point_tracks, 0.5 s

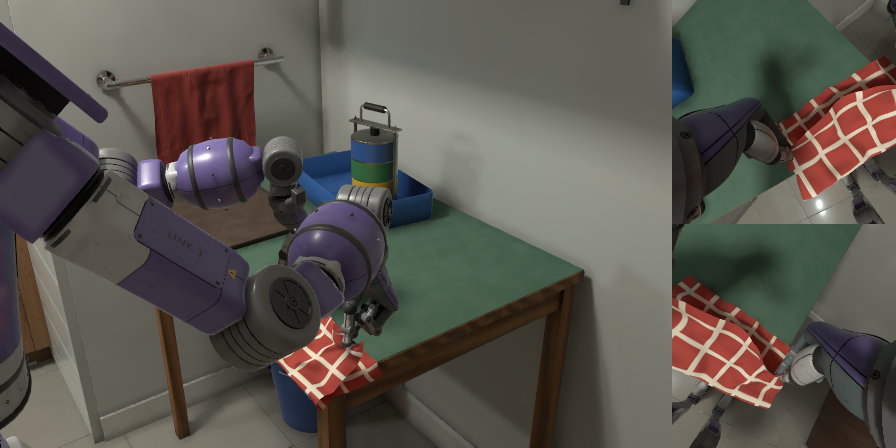R 18 178 1054, -45 89 8, 70 29 65, 0, tips 8 45 123, 17 49 125, 6 45 63, -10 43 55. L -93 103 1213, -44 89 9, -71 -29 -64, 0, tips 15 -38 126, 17 -51 126, 6 -45 63, -10 -43 56. Base. Camera 1461, -2 -90 -43
0: (381.0, 269.0, 1.044)
1: (341.8, 336.0, 1.048)
2: (350.7, 338.3, 1.061)
3: (0.008, 0.045, 0.123)
4: (0.017, 0.049, 0.125)
5: (0.006, 0.045, 0.063)
6: (-0.010, 0.043, 0.055)
10: (312.5, 220.5, 1.202)
11: (278.8, 278.9, 1.207)
12: (287.3, 281.4, 1.220)
13: (0.015, -0.038, 0.126)
14: (0.017, -0.051, 0.126)
15: (0.006, -0.045, 0.063)
16: (-0.010, -0.043, 0.056)
base: (0.000, 0.000, 0.000)

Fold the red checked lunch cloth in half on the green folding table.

0: (396.9, 283.2, 1.076)
1: (355.8, 346.8, 1.075)
2: (364.2, 349.7, 1.088)
3: (0.018, 0.064, 0.115)
4: (0.021, 0.030, 0.116)
5: (0.006, 0.044, 0.064)
6: (-0.010, 0.043, 0.056)
10: (329.9, 235.1, 1.238)
11: (294.2, 290.4, 1.237)
12: (302.0, 293.4, 1.250)
13: (0.018, -0.065, 0.114)
14: (0.021, -0.028, 0.115)
15: (0.006, -0.044, 0.063)
16: (-0.011, -0.043, 0.056)
